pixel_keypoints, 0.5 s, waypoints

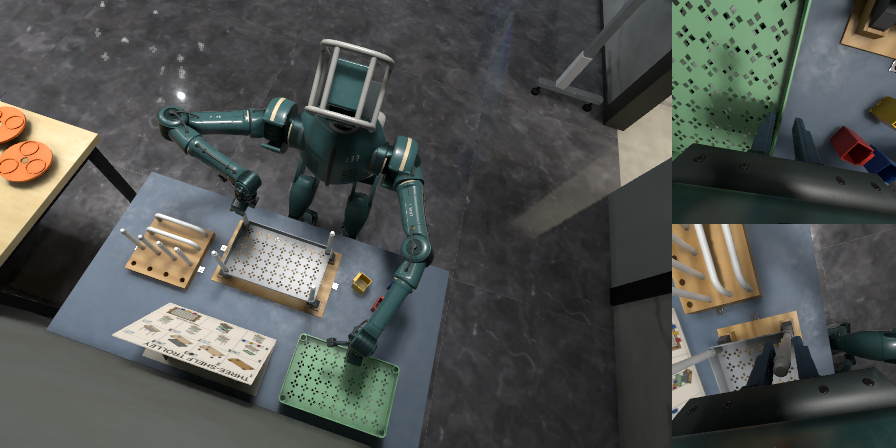R -336 -58 1201, -35 31 88, 30 -85 42, 26. L 55 416 1137, -11 40 91, 31 -86 42, 26. Base. Camera 1949, 10 -41 -91

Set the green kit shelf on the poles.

R408452490401482489408462493 L521679500
